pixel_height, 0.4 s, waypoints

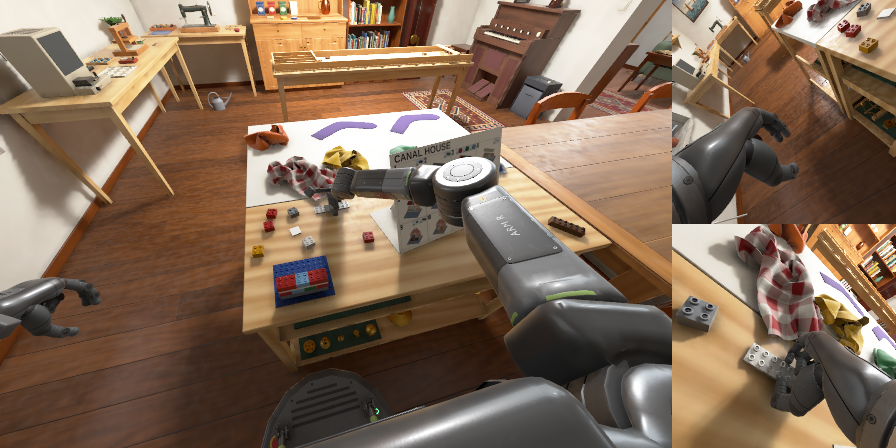R -6 587 588, 0 100 0, -24 0 97, 15, tips 17 25 106, 17 67 108, 6 44 67, -10 40 60, -21 40 54. L -497 456 155, 0 100 0, 14 0 -99, 42, tips 15 -18 124, 24 -75 125, 7 -75 126, -10 -41 66, -21 -39 60. Base. Head -13 46. Camera 587, 1 75 66, 100 -1 0

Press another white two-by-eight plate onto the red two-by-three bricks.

R328206050499500501485t500501498i500495498m500501497r500501499l500501498 L079314131500500500500t500500500i500499500m500500500r500500500l500500500 B500500500
